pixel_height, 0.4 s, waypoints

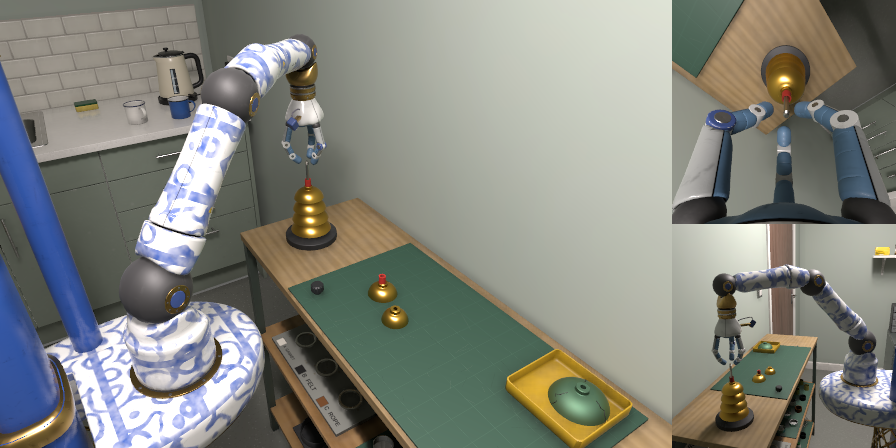R -84 466 1121, 1 100 0, -73 0 69, 29, tips 0 -23 147, 19 11 147, -19 11 147. Base. Camera 706, -1 51 86, 100 3 0

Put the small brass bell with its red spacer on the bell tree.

R326163250500516500499t500501500i500499500m500500500 B500500500
